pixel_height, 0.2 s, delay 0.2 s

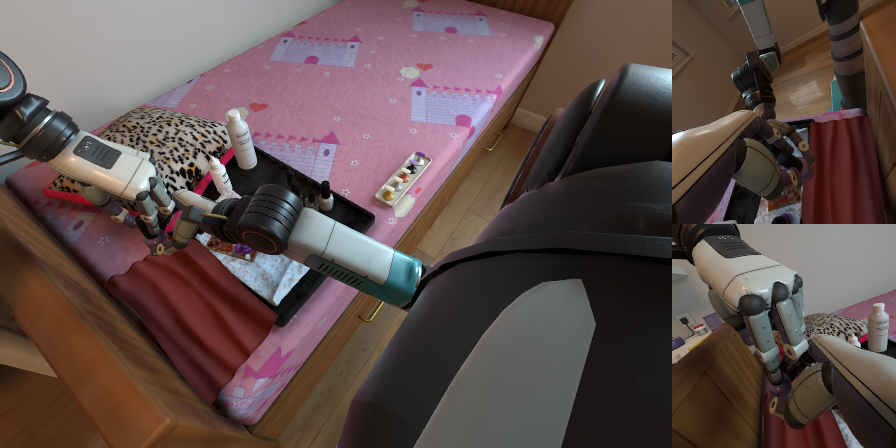R -286 424 282, -78 54 -33, -42 -5 91, 23, tips 16 27 121, 24 65 123, 6 65 122, -8 28 65, -17 31 57. L -284 379 281, -9 100 -2, -100 -9 3, 17, tips 15 -31 122, 24 -64 123, 6 -64 123, -8 -31 78, -18 -32 70. Camera 615, 0 81 59, 100 0 0

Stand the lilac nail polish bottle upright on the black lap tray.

R156237191500500500485t503525490i498486496m500488495r500500499l501500501 L142221236503461501483t501488496i499506498m500505498r500501496l502501496
